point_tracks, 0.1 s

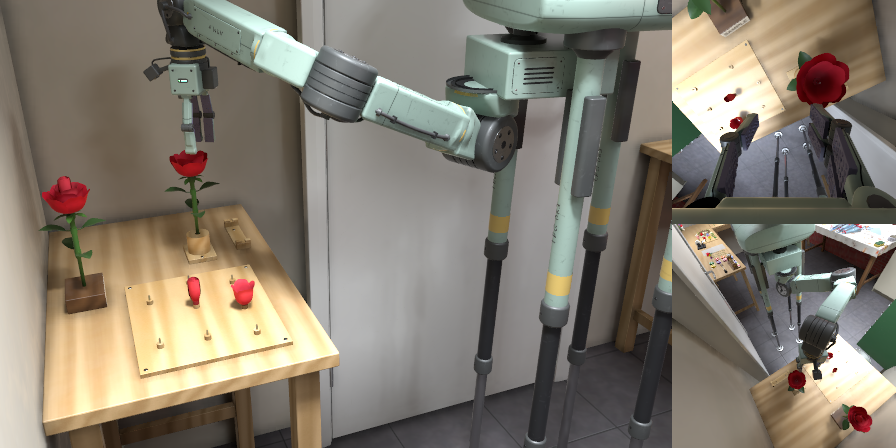R -265 -161 1265, 1 91 41, 12 -41 90, 64. Base. Camera 635, -1 -91 -41
0: (189.7, 75.0, 1.216)
1: (188.9, 144.9, 1.227)
2: (202.8, 131.8, 1.303)
base: (0.000, 0.000, 0.000)

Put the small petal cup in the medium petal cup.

0: (198.2, 91.3, 1.186)
1: (199.0, 162.0, 1.202)
2: (210.1, 149.2, 1.269)
